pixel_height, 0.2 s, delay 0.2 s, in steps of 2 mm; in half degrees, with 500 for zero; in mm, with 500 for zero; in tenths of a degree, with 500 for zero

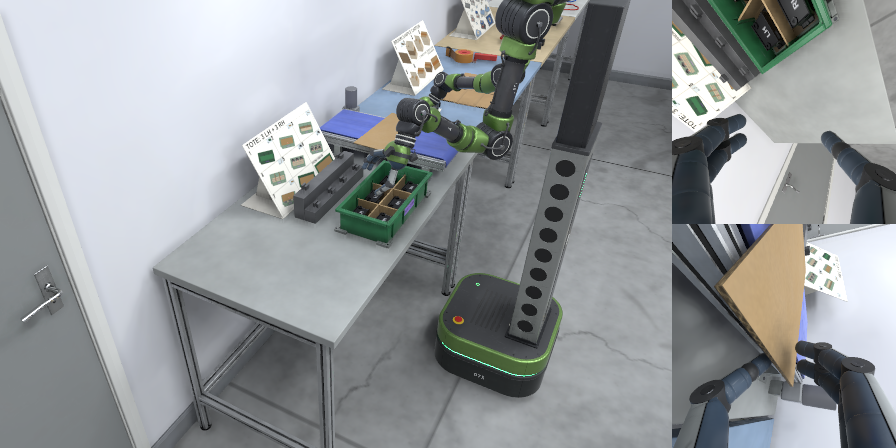R 288 1069 2316, -89 26 -38, -24 -97 -10, 26, tips 0 -22 145, 12 21 146, -12 21 146. L 104 882 1473, -58 80 16, 28 38 -88, 82, tips 0 50 146, 12 -49 147, -12 -49 147. Base. Camera 2032, -1 58 81, 100 1 0

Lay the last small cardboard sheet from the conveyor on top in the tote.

R403116482500500500492t500504500i500496500m500496500 L373177575500500500499t500500500i500499500m500500500 B500500500
